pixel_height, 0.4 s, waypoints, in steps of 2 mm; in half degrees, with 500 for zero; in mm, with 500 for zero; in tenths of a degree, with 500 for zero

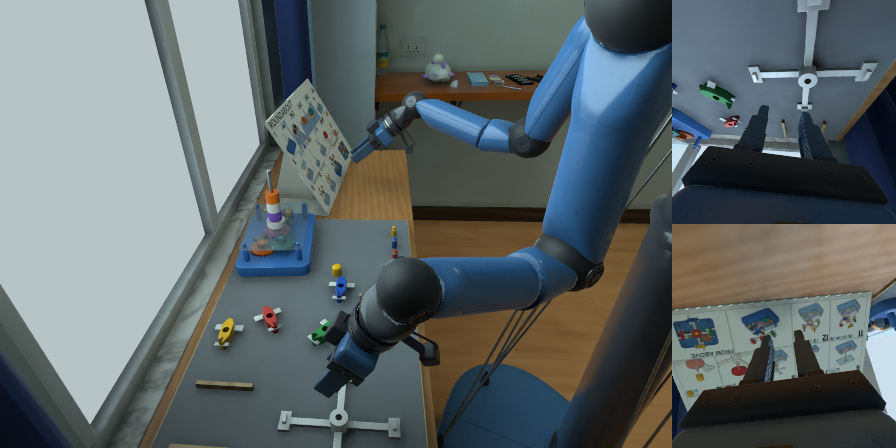R 39 534 1173, -75 66 2, -3 0 -100, 30. L -28 535 404, -44 88 17, -34 1 -94, 43. Base. Camera 1502, -2 55 83, 100 4 0

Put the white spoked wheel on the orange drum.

R355154484 L336397474499500500500 B500500500
